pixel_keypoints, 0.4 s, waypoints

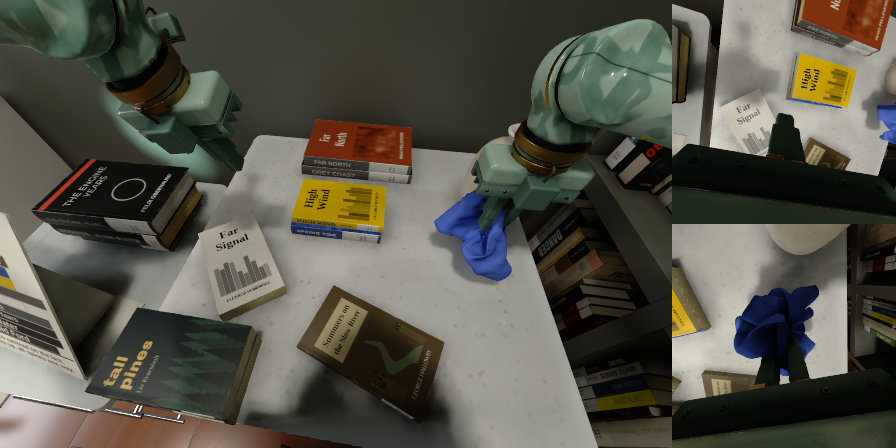R 235 -3 414, 0 62 79, 99 11 -9, 11. L -144 -88 385, 24 38 89, 96 2 -27, 0. Base. Head 9 52. Camera 1193, 0 -62 -78

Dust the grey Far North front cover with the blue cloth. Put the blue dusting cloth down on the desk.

R679437593632516573649519575 L327300505401404502389405502 B500500500
